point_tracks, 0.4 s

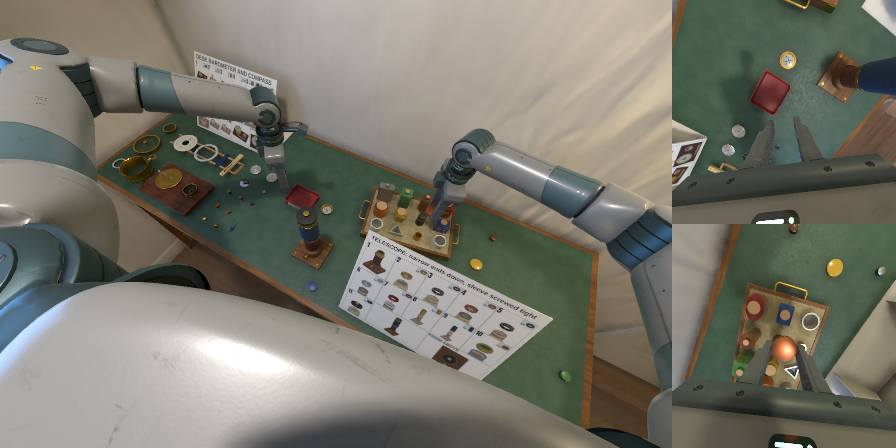R 312 -44 798, 0 49 87, -19 85 -48, 45. L -168 -143 811, 0 49 87, 18 86 -49, 35. Base. Camera 812, 0 -49 -87
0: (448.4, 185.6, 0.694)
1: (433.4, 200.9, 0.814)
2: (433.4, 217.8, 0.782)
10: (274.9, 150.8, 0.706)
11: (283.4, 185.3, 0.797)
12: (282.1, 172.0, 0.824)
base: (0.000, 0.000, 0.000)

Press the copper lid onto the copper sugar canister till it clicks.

0: (406.6, 172.3, 0.711)
1: (397.9, 190.2, 0.828)
2: (396.7, 203.8, 0.802)
10: (275.0, 150.8, 0.706)
11: (283.4, 185.3, 0.797)
12: (282.1, 172.0, 0.824)
